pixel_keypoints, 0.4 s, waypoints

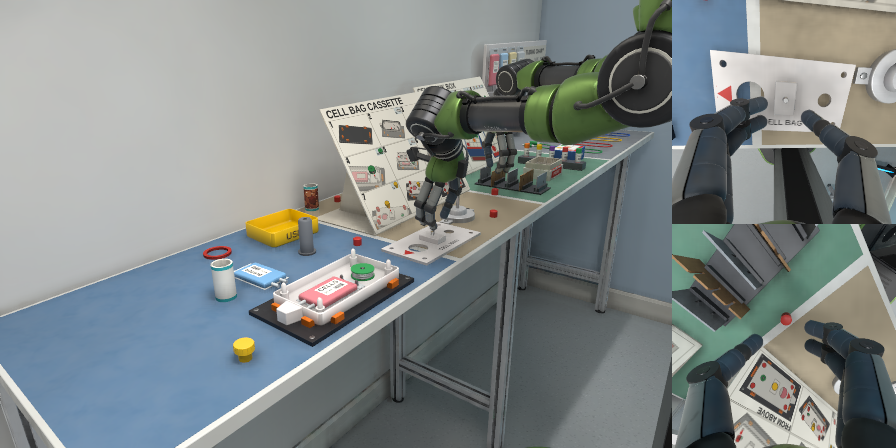R 421 -156 1294, 5 94 34, 21 33 -92, 46, tips 0 -32 145, 12 31 146, -12 30 146. L 203 -15 993, -5 86 51, 70 -33 63, 37, tips 0 28 145, 12 -26 146, -12 -26 146. Base. Camera 1248, -5 -94 -34

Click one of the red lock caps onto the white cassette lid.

R661342500651406503665415498t500500500i500499500m500500500 L596428545603506526586518521t500500500i500500500m500500500 B500500500
